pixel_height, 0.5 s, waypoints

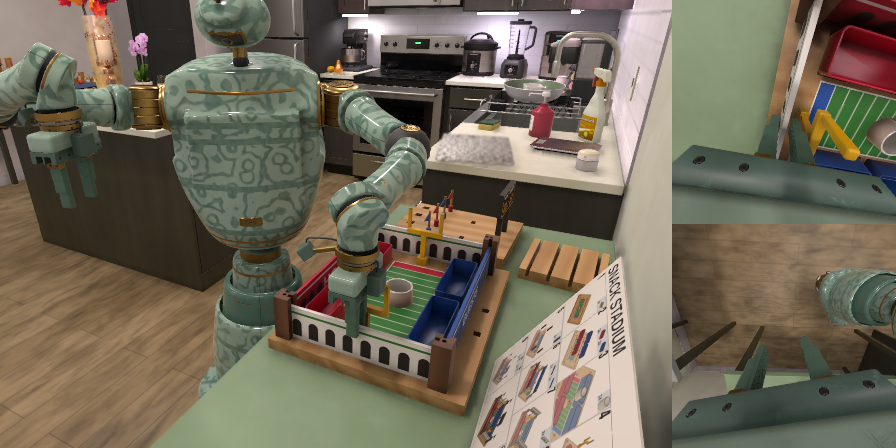R -459 290 769, 0 100 0, 20 0 98, 46. L 31 476 636, 0 100 0, 45 0 89, 15. Base. Camera 566, 0 41 91, 100 0 0

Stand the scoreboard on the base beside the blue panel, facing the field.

R081210281499500500500 L356289160500500500500 B500500500
